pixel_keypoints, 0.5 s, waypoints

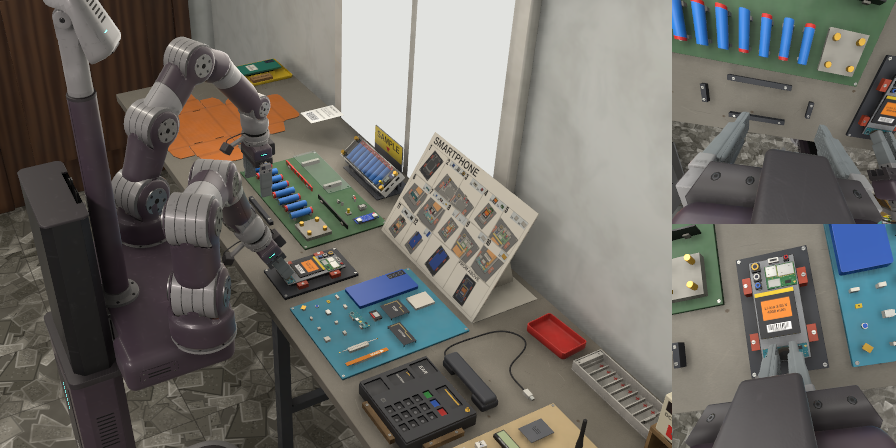R -125 112 2134, 43 58 69, 48 50 -72, 16. L -203 -109 2274, -1 82 57, 46 51 -72, 94. Base. Camera 1354, 0 -82 -58

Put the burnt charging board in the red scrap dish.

R425526500446563499451572501 L420376500 B500500500
